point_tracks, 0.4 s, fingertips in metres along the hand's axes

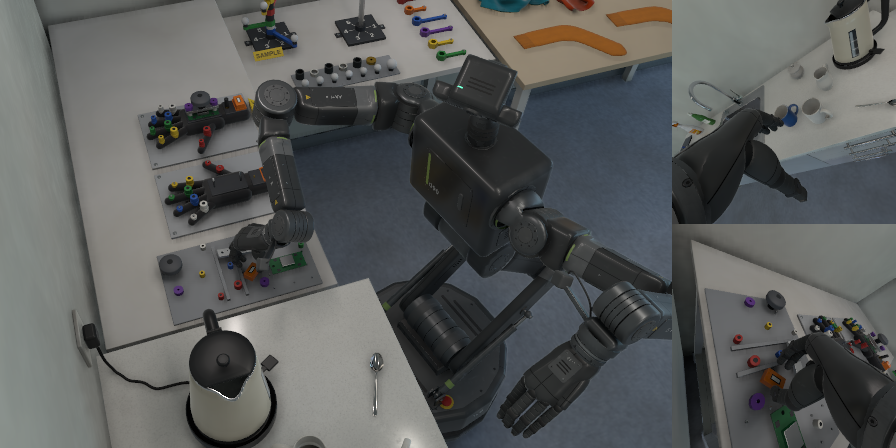R -203 96 1644, -5 61 79, -90 -36 22, 34, tips 15 22 124, 24 72 126, 6 71 125, -10 40 66, -22 39 59. L 319 283 1131, -4 62 79, 83 -42 37, 96, tips 15 12 123, 21 -106 124, 4 -106 125, -13 -107 122, -28 -104 102. Base. Camera 2250, 4 -62 -78
0: (246.9, 233.2, 1.549)
1: (259.4, 267.9, 1.638)
2: (239.4, 259.3, 1.650)
3 thumb: (0.015, 0.022, 0.124)
4 index: (0.024, 0.072, 0.126)
5 middle: (0.006, 0.071, 0.125)
6 ring: (-0.010, 0.040, 0.066)
7 little: (-0.022, 0.039, 0.059)
10: (551.4, 362.8, 1.036)
11: (556.3, 378.9, 1.152)
12: (504.3, 415.1, 1.110)
13 thumb: (0.015, 0.012, 0.123)
14 index: (0.021, -0.106, 0.124)
15 middle: (0.004, -0.106, 0.125)
16 ring: (-0.013, -0.107, 0.122)
17 little: (-0.028, -0.104, 0.102)
base: (0.000, 0.000, 0.000)

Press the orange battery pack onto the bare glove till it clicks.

0: (246.9, 234.6, 1.553)
1: (259.2, 269.4, 1.641)
2: (239.7, 260.0, 1.654)
7 little: (-0.021, 0.039, 0.059)
10: (551.3, 362.4, 1.037)
11: (556.1, 378.5, 1.152)
12: (504.2, 414.7, 1.110)
